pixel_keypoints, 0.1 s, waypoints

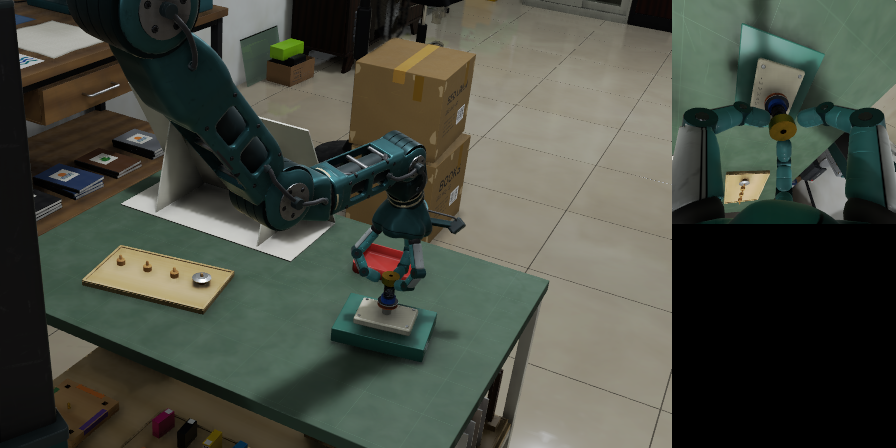R 90 101 1445, -18 94 30, -47 18 -86, 35, tips 0 -26 136, 22 13 137, -22 13 136. Base. Camera 871, 7 -88 -47

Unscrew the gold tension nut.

R566488500558583499545593502t500501500i500500500m501499499 B500500500
